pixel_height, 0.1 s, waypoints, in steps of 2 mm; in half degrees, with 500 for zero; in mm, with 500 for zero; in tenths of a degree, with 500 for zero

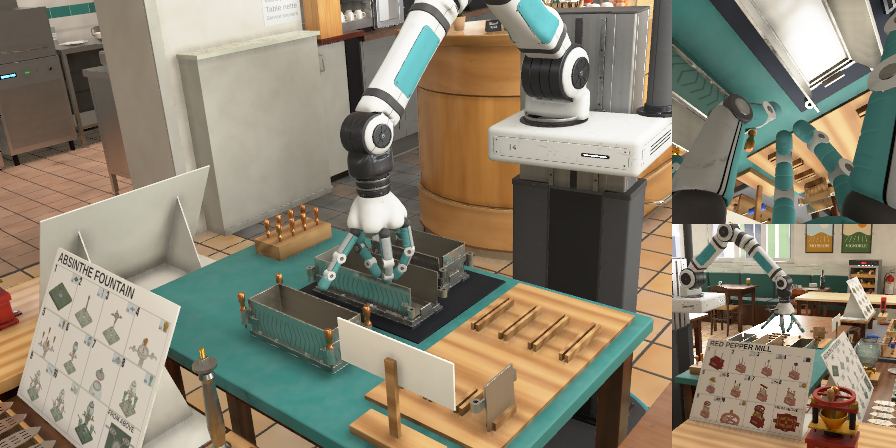R 37 539 1116, 5 100 -4, 71 -6 -70, 20, tips 0 -18 146, 113 -37 129, 10 14 147, -10 15 147, -113 -37 129. Base. Camera 1497, -3 37 93, 100 9 0

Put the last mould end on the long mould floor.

R404285479497501499501t500500501i500500500m500500500r499500500l500500500 B500500500
